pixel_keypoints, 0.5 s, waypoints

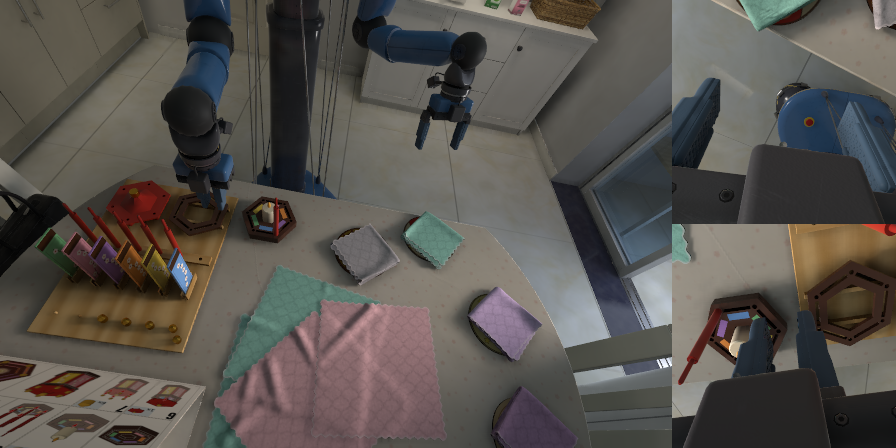R -260 -50 678, -15 57 81, -99 -15 -7, 22. L 271 -215 853, -11 76 64, -98 4 -21, 94. Base. Camera 768, 15 -57 -81

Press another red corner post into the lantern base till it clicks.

R303422459334485464313480464 L615311500 B500500500
